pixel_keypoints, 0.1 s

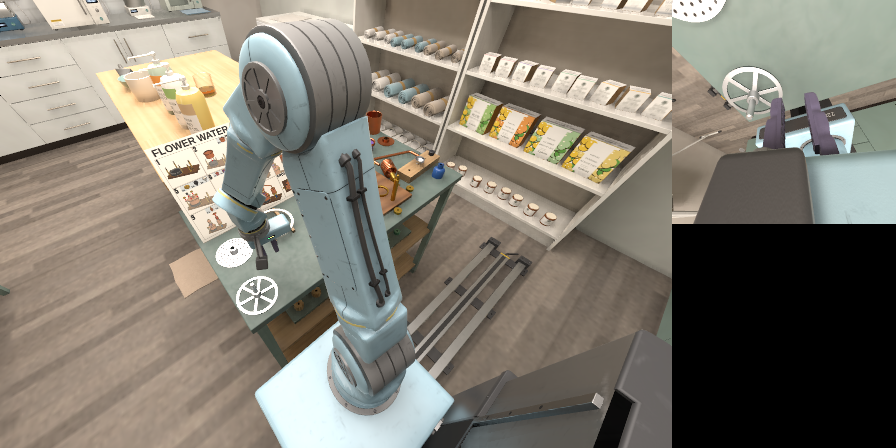R -182 73 656, 6 65 76, 85 -44 31, 21. Base. Camera 643, 0 -66 -75

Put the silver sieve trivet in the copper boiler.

R401519460409570462424557468
